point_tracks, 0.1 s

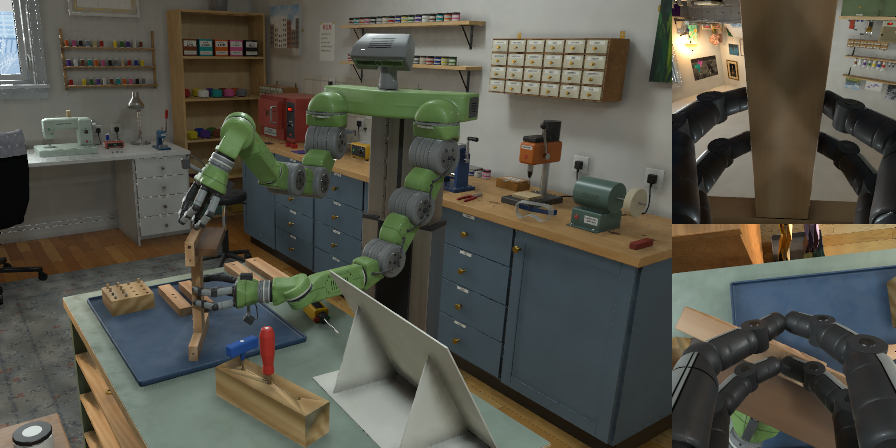R -357 -6 1493, -47 88 -2, -48 -24 84, 0, tips 18 -5 146, 18 8 146, -18 3 144, -18 -10 144. L -345 171 1548, -100 -1 -4, 4 28 -96, 42, tips 18 30 145, 18 -28 144, -18 -28 144, -18 30 145. Base. Camera 747, 2 -96 -28
0: (212.2, 177.4, 1.495)
1: (190.3, 221.7, 1.485)
2: (188.0, 219.8, 1.502)
3: (0.018, -0.005, 0.146)
4: (0.018, 0.008, 0.146)
5: (-0.018, 0.003, 0.144)
6: (-0.018, -0.010, 0.144)
10: (246.4, 290.6, 1.553)
11: (196.7, 295.3, 1.518)
12: (201.1, 286.0, 1.578)
13: (0.018, 0.030, 0.145)
14: (0.018, -0.028, 0.144)
15: (-0.018, -0.028, 0.144)
16: (-0.018, 0.030, 0.145)
base: (0.000, 0.000, 0.000)

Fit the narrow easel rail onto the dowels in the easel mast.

0: (209.7, 181.4, 1.492)
1: (188.4, 226.0, 1.485)
2: (186.1, 223.9, 1.501)
3: (0.018, -0.003, 0.145)
4: (0.018, 0.004, 0.145)
5: (-0.018, 0.001, 0.144)
6: (-0.018, -0.005, 0.145)
10: (246.2, 294.2, 1.556)
11: (197.2, 299.4, 1.530)
12: (200.5, 292.0, 1.575)
13: (0.018, -0.018, 0.118)
14: (0.018, 0.032, 0.100)
15: (-0.019, 0.032, 0.101)
16: (-0.017, -0.032, 0.100)
